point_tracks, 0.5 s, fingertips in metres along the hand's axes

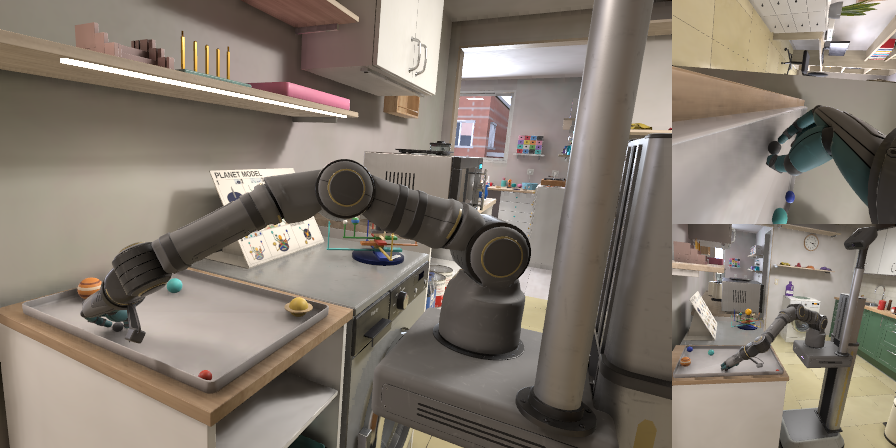R -391 178 726, -4 58 82, -100 -5 -1, 11, tips 13 23 105, 13 58 105, 5 36 63. Base. Camera 348, 5 -98 -18
0: (85.5, 293.3, 0.628)
1: (125.2, 322.8, 0.726)
2: (107.7, 322.0, 0.726)
3 thumb: (0.013, 0.023, 0.105)
4 index: (0.013, 0.058, 0.105)
5 middle: (0.005, 0.036, 0.063)
base: (0.000, 0.000, 0.000)

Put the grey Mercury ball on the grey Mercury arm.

0: (86.1, 295.3, 0.629)
1: (122.5, 324.8, 0.727)
2: (110.1, 324.3, 0.726)
3 thumb: (0.013, 0.029, 0.105)
4 index: (0.013, 0.051, 0.106)
5 middle: (0.005, 0.037, 0.063)
